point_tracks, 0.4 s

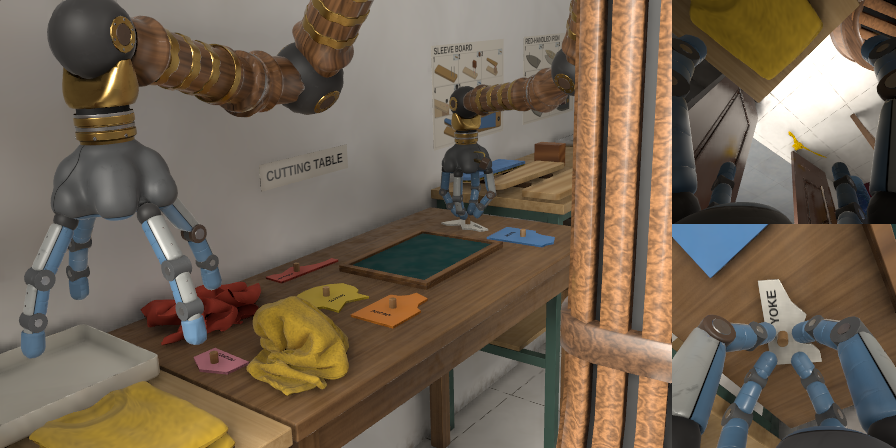R 345 -35 1864, 6 97 25, -85 -8 52, 32, tips 0 -26 179, 26 0 179, 0 26 179, -25 0 179. L -222 88 769, 6 96 26, 66 -23 72, 195, tips 0 110 179, 110 0 179, 0 -110 179, -110 0 179. Base. Camera 514, -6 -96 -26
0: (465.6, 164.7, 1.834)
1: (475.8, 210.5, 1.851)
2: (457.0, 209.0, 1.878)
3: (0.000, -0.026, 0.179)
4: (0.026, 0.000, 0.179)
5: (0.000, 0.026, 0.179)
6: (-0.025, 0.000, 0.179)
10: (114.7, 196.6, 0.738)
11: (208.4, 276.0, 0.846)
12: (34.7, 339.2, 0.692)
13: (0.000, 0.110, 0.179)
14: (0.110, 0.000, 0.179)
15: (0.000, -0.110, 0.179)
16: (-0.110, 0.000, 0.179)
base: (0.000, 0.000, 0.000)

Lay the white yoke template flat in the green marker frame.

0: (465.8, 169.9, 1.837)
1: (476.0, 215.5, 1.855)
2: (457.1, 214.0, 1.882)
4: (0.025, 0.000, 0.179)
10: (114.8, 196.8, 0.738)
11: (208.4, 276.3, 0.846)
12: (34.7, 339.4, 0.692)
